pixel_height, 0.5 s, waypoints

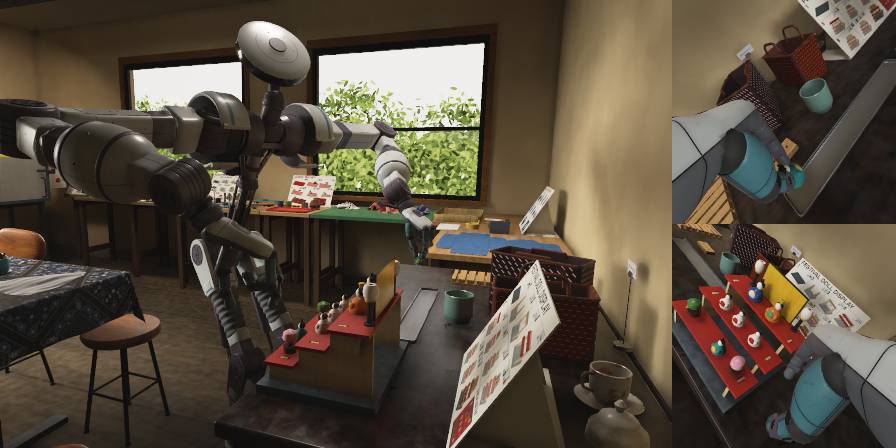R -161 274 809, 0 100 1, 100 -1 10, 38, tips 21 18 153, 21 98 155, 9 55 93. L 308 342 1549, 5 100 -4, -70 6 71, 1, tips 21 -43 153, 24 -73 155, 9 -56 78. Base. Camera 496, 0 15 99, 100 -1 0

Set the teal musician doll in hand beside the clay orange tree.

R249300220499501501500t500500500i500500500m500500500 L406255174499567501499t501493498i501506498m500500500 B500500500
